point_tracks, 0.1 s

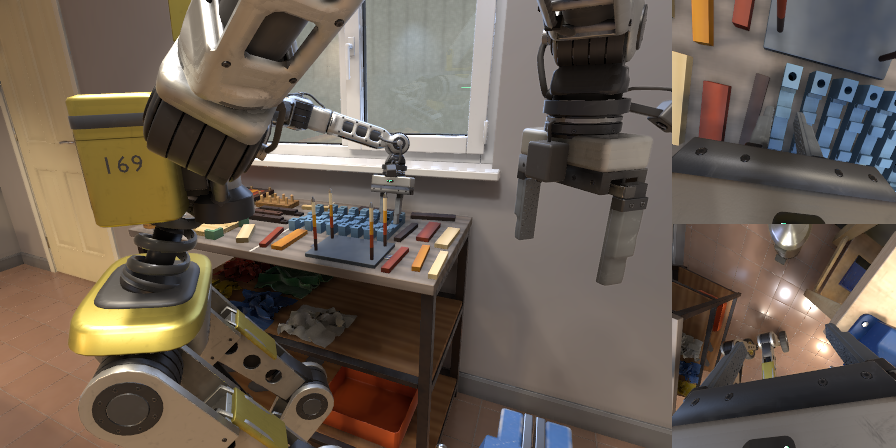R 241 25 420, 4 94 33, 21 31 -93, 110. L 150 -13 1111, -8 99 10, -89 -12 44, 29. Base. Camera 402, -4 -94 -33
0: (579.6, 131.5, 0.381)
1: (521.5, 226.8, 0.481)
2: (614.3, 272.4, 0.360)
10: (392.6, 175.5, 1.099)
11: (380.2, 217.3, 1.122)
12: (396.8, 219.3, 1.101)
base: (0.000, 0.000, 0.000)

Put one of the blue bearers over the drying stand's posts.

10: (392.4, 182.0, 1.105)
11: (380.1, 223.3, 1.129)
12: (396.6, 225.5, 1.107)
